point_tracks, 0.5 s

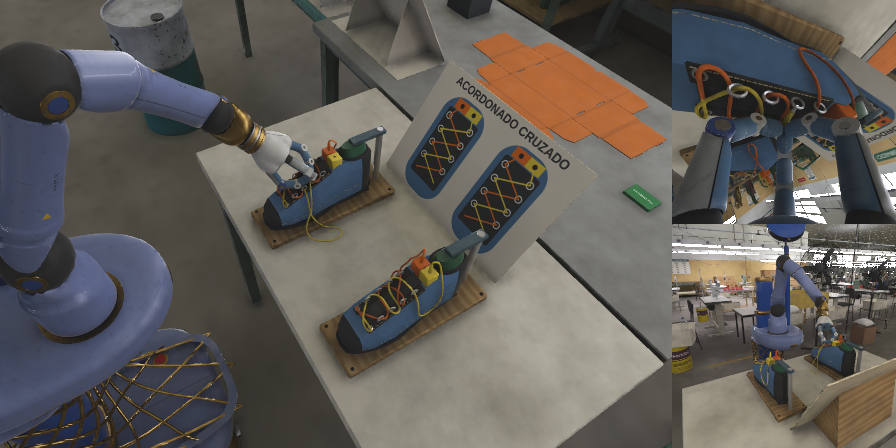R -54 -102 989, 70 42 58, 68 -64 -36, 1, tips 0 -10 133, 9 5 132, -3 3 133. Base. Camera 856, 0 -61 -79
0: (267.3, 148.3, 0.919)
1: (307.2, 179.6, 0.993)
2: (313.4, 173.3, 0.985)
3: (0.000, -0.010, 0.133)
4: (0.009, 0.005, 0.132)
5: (-0.003, 0.003, 0.133)
base: (0.000, 0.000, 0.000)

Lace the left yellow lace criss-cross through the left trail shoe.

0: (266.4, 146.0, 0.926)
1: (306.1, 177.2, 1.000)
2: (312.2, 170.9, 0.992)
3: (0.000, -0.008, 0.131)
4: (0.005, 0.003, 0.129)
5: (0.000, 0.000, 0.131)
